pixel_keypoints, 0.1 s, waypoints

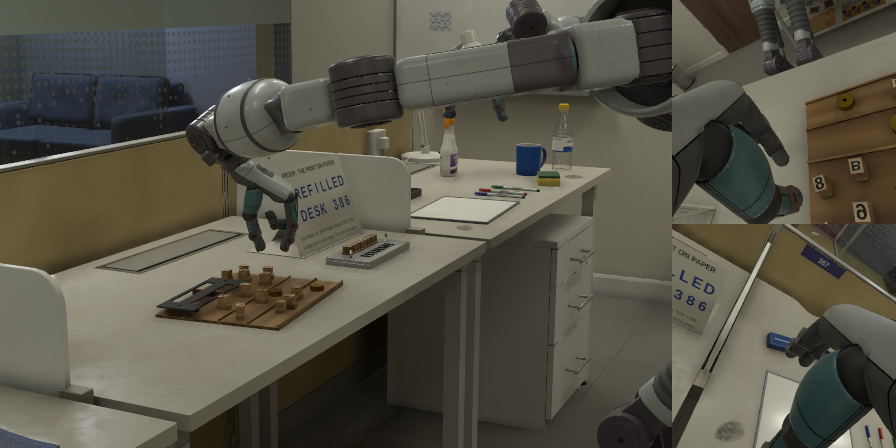R 333 -265 2580, 1 98 20, -81 -12 58, 119, tips 21 -14 152, 30 130 154, 6 130 155. L -128 36 2177, 0 97 23, -100 0 0, 14, tips 22 -34 153, 23 -82 155, 9 -54 92. Base. Camera 555, 0 -98 -20

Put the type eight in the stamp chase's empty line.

R638257500i500500500 L429452495420540495439540494t500500500i500500500m500500500 B500501500
